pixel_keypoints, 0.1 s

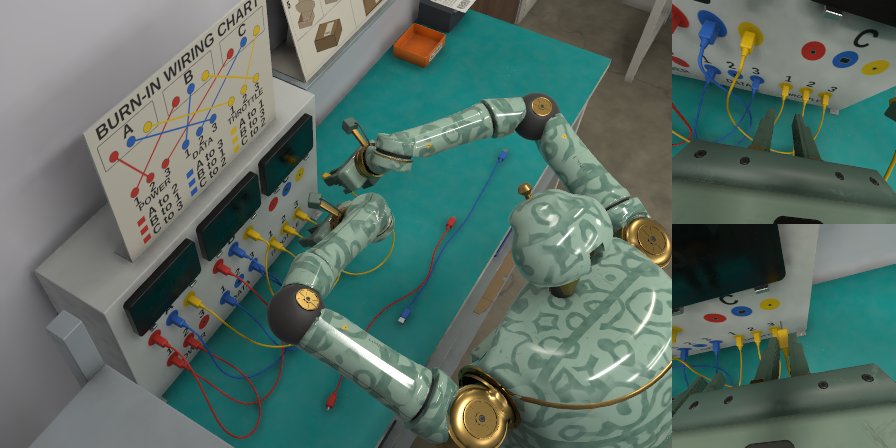R -6 -100 1550, -56 18 81, 54 -66 52, 14. L -54 26 1497, -57 18 80, 54 -66 52, 25. Base. Camera 1369, 0 -62 -78

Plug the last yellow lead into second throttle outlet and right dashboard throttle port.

R520415502485439504490431500 L503508480477512482464535482 B500500500
